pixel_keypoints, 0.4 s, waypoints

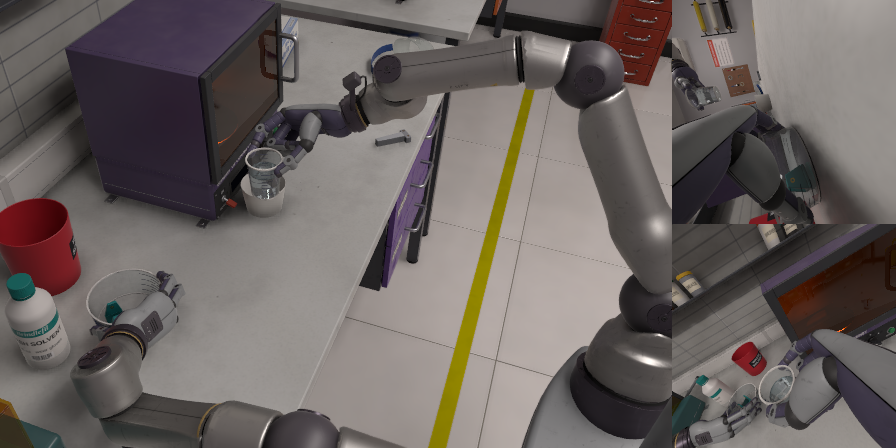R -114 -107 1110, -63 76 -15, -67 -43 61, 25, tips 16 17 137, 26 86 138, 5 31 79, -11 28 70. L -339 147 1110, -60 -10 79, -75 42 -51, 106, tips 16 13 135, 28 -113 138, 6 -115 137, -18 -118 132. Camera 885, 3 -75 -67

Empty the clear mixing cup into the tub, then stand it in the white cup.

R435316454394403458383394451t502514498i499486498m500500500r500500500 L326653500266655502329604498t500497501i500502501m500501500r500499500
